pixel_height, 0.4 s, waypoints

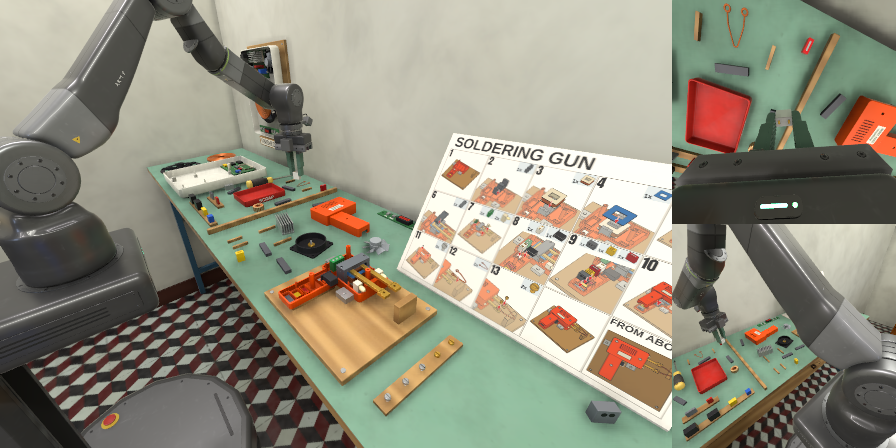R -145 306 960, 0 100 0, 90 0 -44, 21. Base. Camera 402, -3 47 88, 100 5 0

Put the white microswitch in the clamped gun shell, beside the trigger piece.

R298178109500550500479 B500500500
